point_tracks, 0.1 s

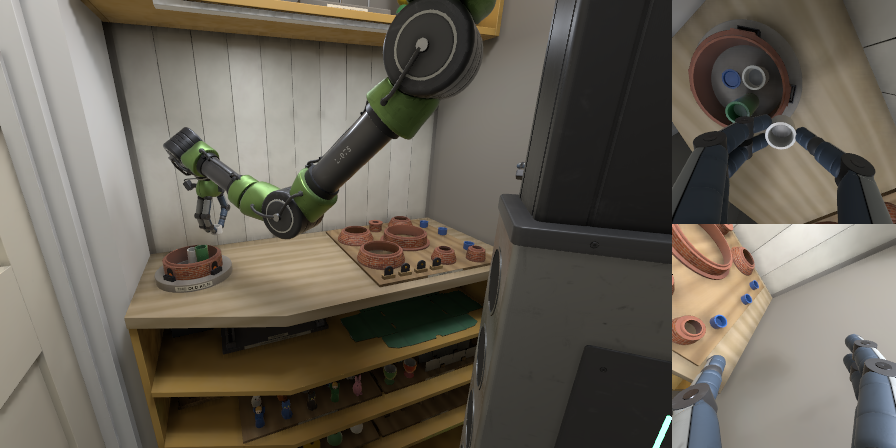R 503 -88 859, -4 3 100, 27 -96 4, 126, tips 0 -75 146, 12 74 147, -12 74 147. L -346 3 902, 1 95 31, 33 -29 90, 25, tips 0 20 145, 12 -22 147, -12 -23 147. Base. Camera 1239, 0 -95 -32
0: (549.4, 184.2, 0.739)
1: (511.5, 216.7, 0.856)
2: (524.4, 165.7, 0.862)
3: (0.000, -0.075, 0.146)
4: (0.012, 0.074, 0.147)
5: (-0.012, 0.074, 0.147)
10: (209.8, 183.0, 0.865)
11: (220.3, 221.9, 0.922)
12: (209.8, 226.5, 0.882)
13: (0.000, 0.020, 0.145)
14: (0.012, -0.022, 0.147)
15: (-0.012, -0.023, 0.147)
base: (0.000, 0.000, 0.000)

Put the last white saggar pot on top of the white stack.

0: (549.5, 184.2, 0.739)
1: (511.5, 216.7, 0.856)
2: (524.5, 165.8, 0.862)
10: (187.4, 184.3, 0.844)
11: (197.4, 224.8, 0.895)
12: (189.6, 228.1, 0.868)
13: (0.000, 0.014, 0.143)
14: (0.012, -0.017, 0.146)
15: (-0.012, -0.017, 0.145)
